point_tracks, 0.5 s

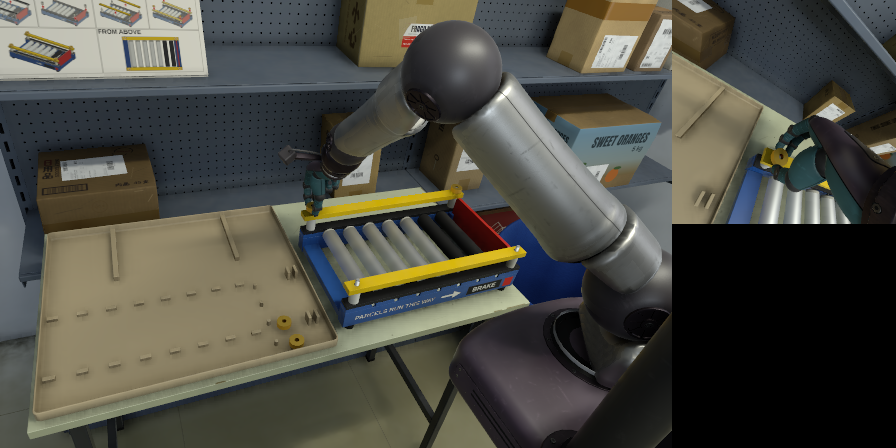R -46 -39 1023, -13 81 58, -25 -59 77, 19, tips 16 30 124, 24 65 126, 6 63 124, -10 41 57, -22 42 51. Base. Camera 710, 13 -80 -59
0: (319.6, 155.1, 0.953)
1: (315.4, 210.1, 1.008)
2: (311.5, 199.9, 1.038)
3: (0.016, 0.030, 0.124)
4: (0.024, 0.065, 0.126)
5: (0.006, 0.063, 0.124)
6: (-0.010, 0.041, 0.057)
7: (-0.022, 0.042, 0.051)
base: (0.000, 0.000, 0.000)

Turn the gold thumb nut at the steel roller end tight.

0: (317.2, 154.5, 0.950)
1: (306.9, 205.9, 1.013)
2: (315.6, 202.4, 1.028)
3: (0.018, 0.044, 0.120)
4: (0.022, 0.055, 0.123)
5: (0.006, 0.059, 0.123)
6: (-0.011, 0.044, 0.055)
7: (-0.021, 0.042, 0.051)
